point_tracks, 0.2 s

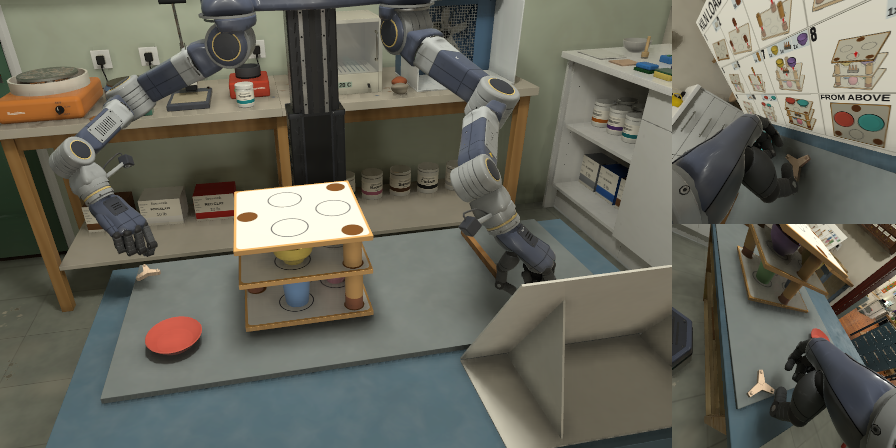R -421 66 1110, 4 88 48, 85 22 -48, 16, tips 17 26 106, 18 69 107, 6 44 74, -10 41 66, -21 39 59. L 339 134 940, 4 87 48, -85 -23 47, 16, tips 17 -26 106, 17 -69 108, 6 -43 74, -10 -40 66, -21 -39 59. Base. Camera 649, -3 -88 -48
0: (124.4, 203.8, 1.053)
1: (132.1, 252.0, 1.119)
2: (143.3, 256.2, 1.102)
3: (0.017, 0.026, 0.106)
4: (0.018, 0.069, 0.107)
5: (0.006, 0.044, 0.074)
6: (-0.010, 0.041, 0.066)
7: (-0.021, 0.039, 0.059)
10: (532.5, 240.1, 0.882)
11: (512.7, 294.3, 0.948)
12: (532.8, 300.1, 0.931)
13: (0.017, -0.026, 0.106)
14: (0.017, -0.069, 0.108)
15: (0.006, -0.043, 0.074)
16: (-0.010, -0.040, 0.066)
17: (-0.021, -0.039, 0.059)
base: (0.000, 0.000, 0.000)

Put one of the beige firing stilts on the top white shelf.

0: (124.3, 205.1, 1.054)
1: (131.4, 253.0, 1.120)
2: (143.0, 257.2, 1.104)
5: (0.006, 0.044, 0.075)
6: (-0.010, 0.041, 0.067)
10: (532.5, 240.1, 0.881)
11: (512.7, 294.2, 0.948)
12: (532.9, 300.1, 0.931)
13: (0.017, -0.025, 0.106)
